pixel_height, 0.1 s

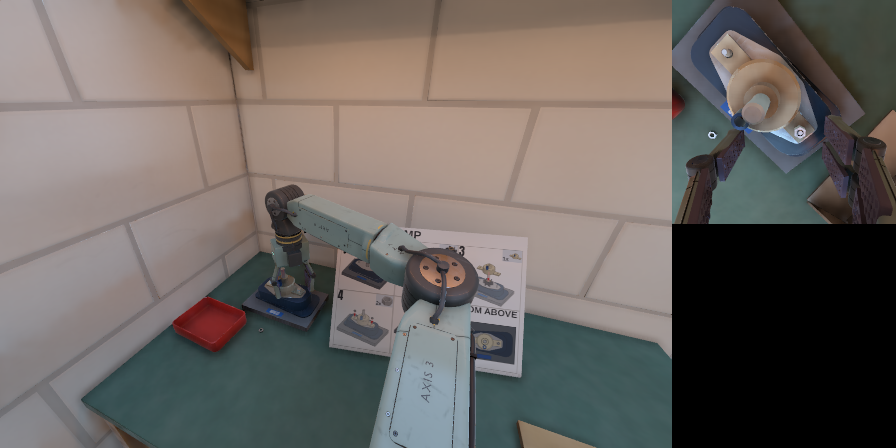R -113 458 544, 0 100 0, 91 0 42, 74. Base. Camera 544, 0 44 90, 100 0 0

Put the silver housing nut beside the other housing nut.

R298286085500500500462 B500500500
